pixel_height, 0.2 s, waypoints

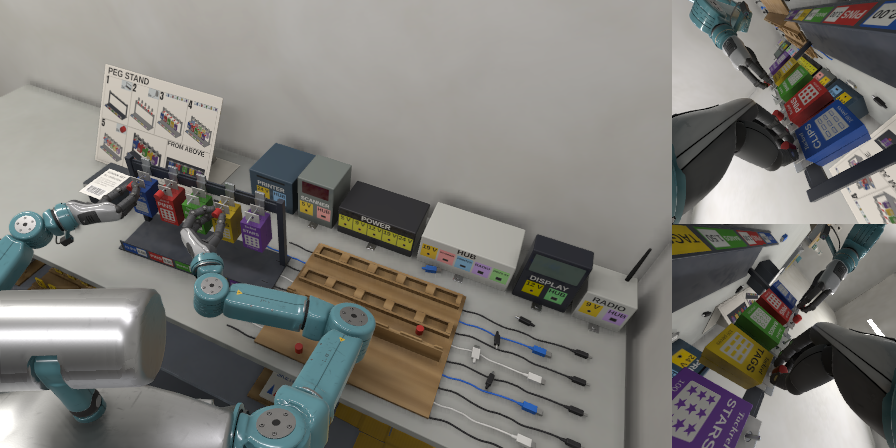R -240 754 786, 36 -5 93, -93 -10 35, 9, tips 15 35 124, 22 58 125, 4 60 125. L -460 753 870, 37 -5 93, -92 10 37, 9, tips 16 -34 124, 21 -58 125, 4 -59 126. Base. Camera 948, 3 70 72, 100 -5 0

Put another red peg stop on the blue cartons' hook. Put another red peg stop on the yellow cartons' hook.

R215215194500500500499t500499500i500500500 L129188195500500500499t500501500m500500500 B500500500
